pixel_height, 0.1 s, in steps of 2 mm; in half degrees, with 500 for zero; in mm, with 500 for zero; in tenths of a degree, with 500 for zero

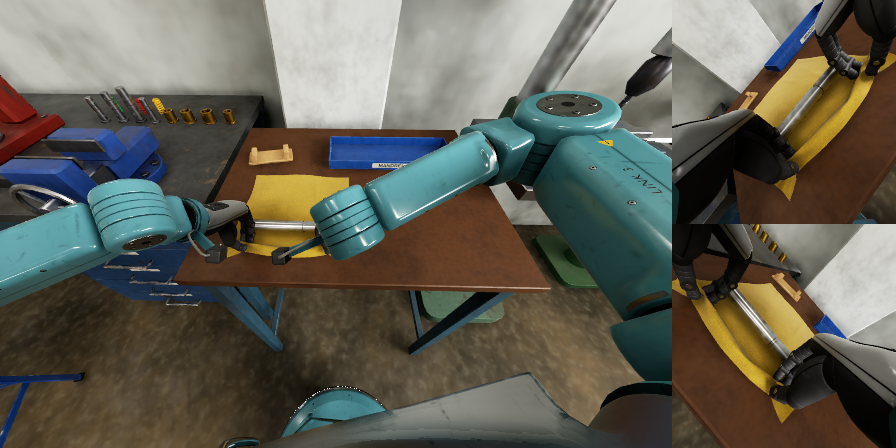R -19 393 263, 0 100 0, -15 0 99, 6, tips 15 36 124, 21 58 126, 4 55 125. L -194 393 270, 0 100 0, -24 0 -97, 6, tips 16 -35 125, 21 -57 126, 4 -55 126. Base. Camera 1269, 0 78 63, 100 0 0

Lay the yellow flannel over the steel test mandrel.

R326243437500500500494t500504500i500494500m500495500 L244240437500500500494t500495500i500507499m500505500 B500500500
